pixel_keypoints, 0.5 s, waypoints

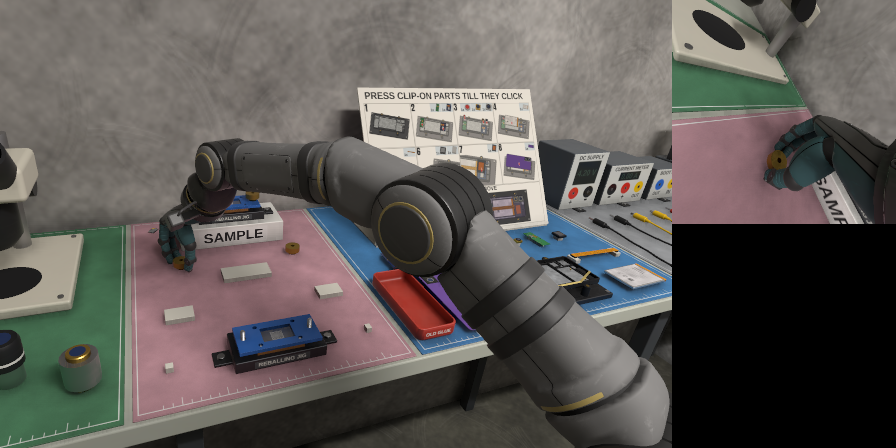R -250 58 746, -7 90 43, -77 -33 55, 26, tips 13 20 105, 20 58 106, 5 59 106. Base. Camera 407, 7 -90 -43

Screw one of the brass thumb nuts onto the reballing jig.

R340449500349556508341548492t500509499i500493499m500493499 B500500500
